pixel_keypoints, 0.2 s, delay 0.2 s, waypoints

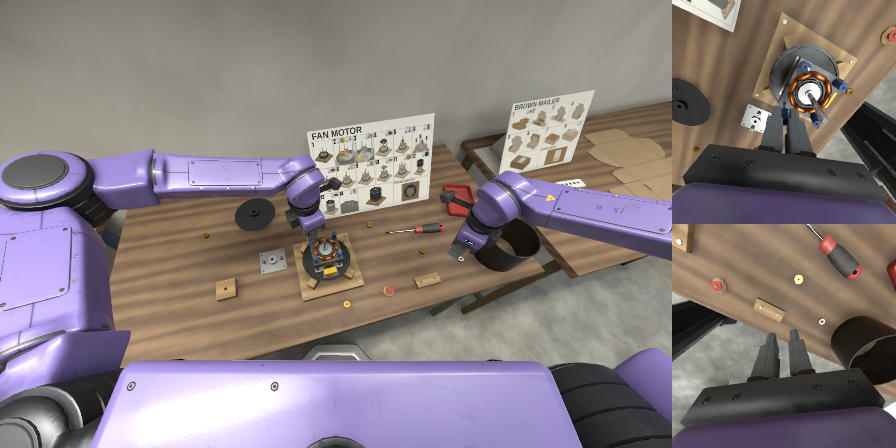R 309 64 603, 0 54 84, 61 -67 43, 18. L -68 25 624, 0 54 84, 50 73 -47, 11. Base. Head 0 57. Camera 713, 0 -54 -84

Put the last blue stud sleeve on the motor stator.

R642497501616543500621528500 L469473500476518504473509496 B500500500 E500499
